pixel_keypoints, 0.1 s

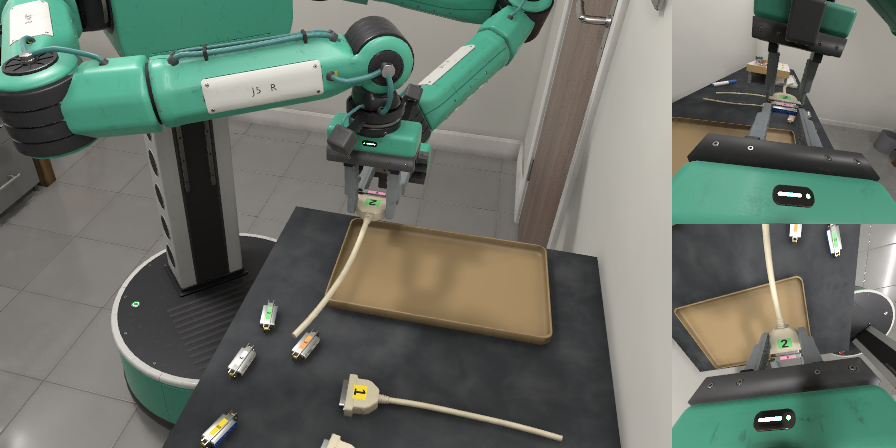R 48 -25 813, 0 80 60, -96 -16 23, 41. L 61 -44 856, -26 57 -77, -96 -17 20, 37. Camera 609, 2 -80 -60

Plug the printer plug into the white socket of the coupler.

R538348502555470508518461504 L556395490533455484547458493
